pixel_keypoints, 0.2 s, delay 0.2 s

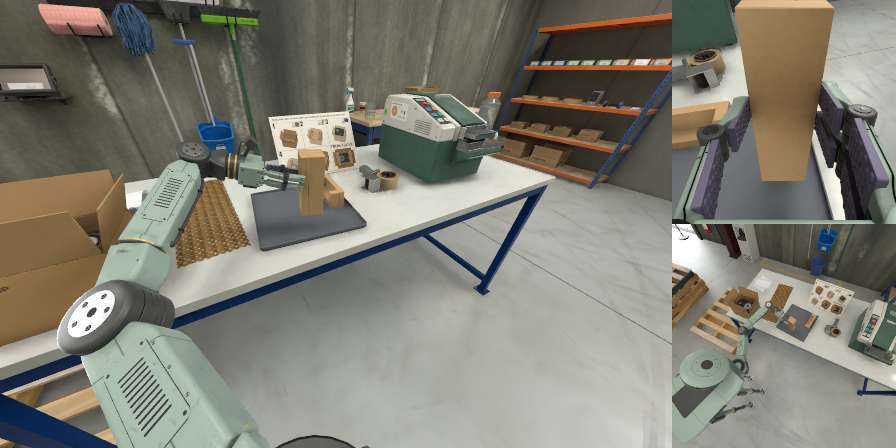R -114 -133 634, 92 8 39, 26 63 -73, 53. Base. Head -12 35. Camera 456, 0 -82 -57

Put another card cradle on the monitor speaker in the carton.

R413387395460401414459428454 B500500500 E500500
